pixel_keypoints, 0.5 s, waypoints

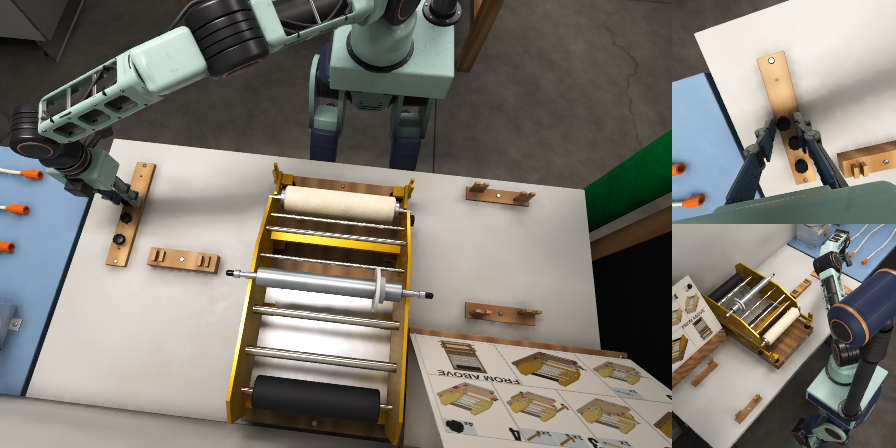R -479 -59 892, -1 31 95, 99 12 -2, 33. Base. Camera 871, 1 -33 -94

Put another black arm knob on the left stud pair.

R259426500280459500297461500 B500500500
